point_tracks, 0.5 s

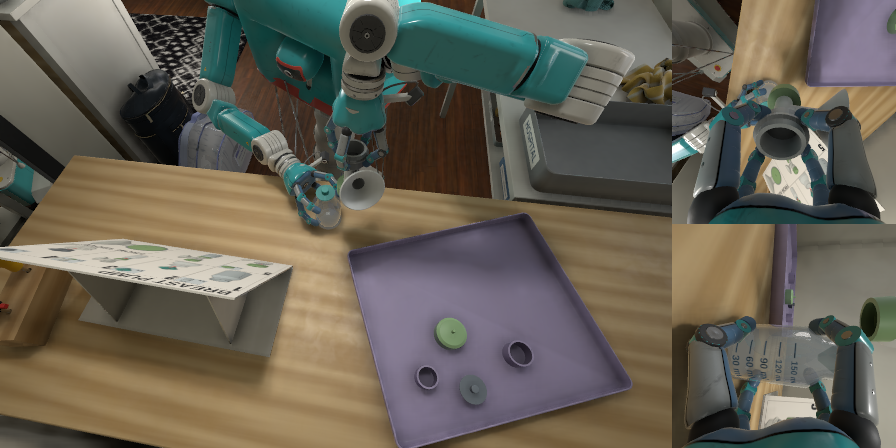R -22 -39 724, 66 71 -25, -49 15 -86, 76, tips 0 -47 123, 43 0 123, 0 43 123, -47 0 123. L 31 -120 553, -5 58 81, 85 44 -27, 41, tips 0 25 121, 27 0 122, 0 -30 122, -26 0 121. Base. Camera 663, -3 -49 -87
0: (292.7, 171.5, 0.754)
1: (335.7, 204.1, 0.766)
2: (314.1, 208.5, 0.683)
3: (0.000, -0.047, 0.123)
4: (0.043, 0.000, 0.123)
5: (0.000, 0.043, 0.123)
6: (-0.047, 0.000, 0.123)
10: (360.4, 91.9, 0.455)
11: (368.1, 161.6, 0.544)
12: (337.9, 148.2, 0.561)
13: (0.000, 0.025, 0.121)
14: (0.027, 0.000, 0.122)
15: (0.000, -0.030, 0.122)
16: (-0.026, 0.000, 0.121)
base: (0.000, 0.000, 0.000)

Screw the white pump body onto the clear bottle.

0: (292.8, 172.1, 0.756)
1: (334.2, 205.0, 0.761)
2: (315.9, 208.7, 0.691)
3: (0.000, -0.010, 0.111)
4: (-0.007, 0.000, 0.096)
5: (0.000, -0.008, 0.096)
6: (0.006, 0.000, 0.099)
10: (313.2, 84.8, 0.465)
11: (323.0, 154.3, 0.554)
12: (302.2, 143.3, 0.568)
13: (0.000, -0.004, 0.103)
14: (-0.017, -0.003, 0.089)
15: (0.002, 0.016, 0.087)
16: (0.015, -0.003, 0.092)
